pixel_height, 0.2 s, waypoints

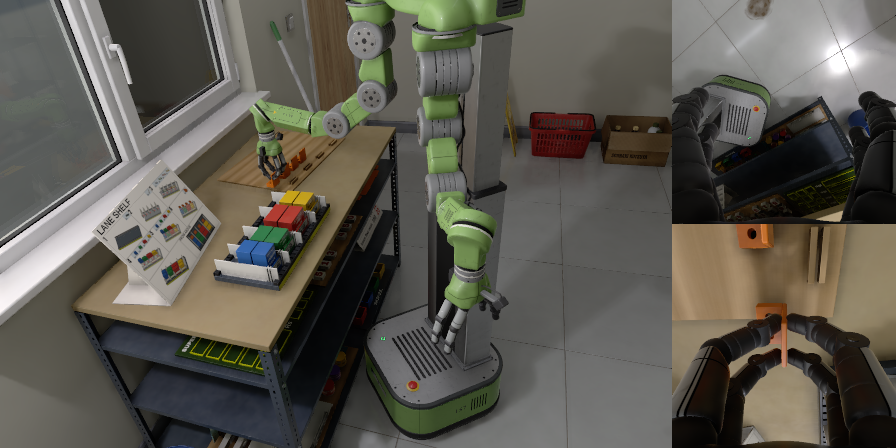R -330 883 1679, -1 100 1, 90 1 -44, 0, tips 18 -7 146, 18 8 146, -18 8 146, -18 -8 146. L 198 813 763, 0 100 0, -81 0 -58, 126, tips 18 74 147, 18 -74 147, -18 -74 147, -18 74 147. Base. Camera 957, -6 56 83, 99 10 0

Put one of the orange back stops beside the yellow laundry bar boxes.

R271179071500499501500t500515493i500478489m500478489r500522489 L465326143500500500500 B500500500
